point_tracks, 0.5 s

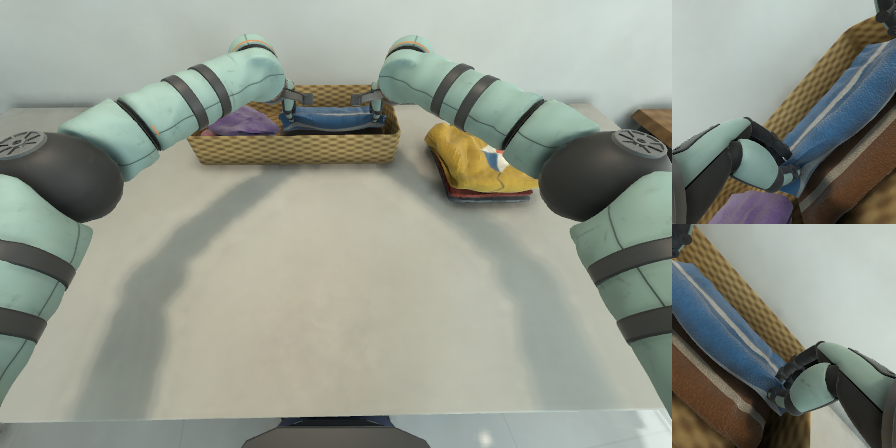R 95 -260 589, -1 41 91, -3 -91 41, 3, tips 16 33 103, 18 49 105, 3 48 104. L -109 -261 588, 0 41 91, -4 91 -41, 4, tips 15 -32 103, 17 -49 104, 3 -48 104. Base. Head 0 34. Camera 399, 0 -58 -81
0: (383.7, 66.1, 0.480)
1: (374.6, 119.1, 0.584)
2: (373.6, 112.1, 0.594)
3: (0.016, 0.033, 0.103)
4: (0.018, 0.049, 0.105)
5: (0.003, 0.048, 0.104)
10: (279.2, 65.3, 0.479)
11: (289.2, 118.8, 0.583)
12: (290.4, 111.5, 0.593)
13: (0.015, -0.032, 0.103)
14: (0.017, -0.049, 0.104)
15: (0.003, -0.048, 0.104)
base: (0.000, 0.000, 0.000)
head: (-0.001, 0.600)

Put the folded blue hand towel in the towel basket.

0: (382.0, 70.5, 0.488)
1: (374.0, 124.5, 0.587)
2: (373.1, 119.1, 0.597)
3: (0.015, 0.047, 0.097)
4: (0.017, 0.038, 0.100)
5: (0.004, 0.043, 0.102)
10: (280.5, 69.8, 0.487)
11: (289.6, 124.1, 0.586)
12: (290.7, 118.6, 0.596)
13: (0.015, -0.047, 0.097)
14: (0.017, -0.039, 0.101)
15: (0.004, -0.044, 0.102)
head: (-0.001, 0.601)
